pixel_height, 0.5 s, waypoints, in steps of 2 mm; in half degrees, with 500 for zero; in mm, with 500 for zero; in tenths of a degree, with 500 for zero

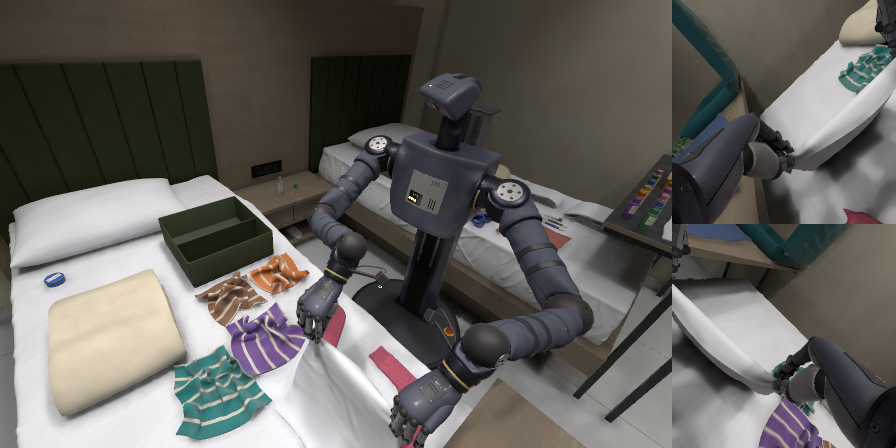R 1 635 468, -9 99 -13, -59 -16 -79, 0, tips 18 39 125, 22 53 126, 8 51 126, -12 47 122, -28 49 109. L 167 635 281, -14 99 -8, 86 16 48, 0, tips 16 -38 125, 22 -53 126, 5 -52 126, -12 -47 122, -28 -49 109. Base. Camera 1437, 4 56 83, 100 -7 0

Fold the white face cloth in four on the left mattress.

R315320421500502501500t504543475i496473486m496487493r500501500l500500500 L399408421500501501500t505457475i496527487m500512493r500499500l500500500 B500500500
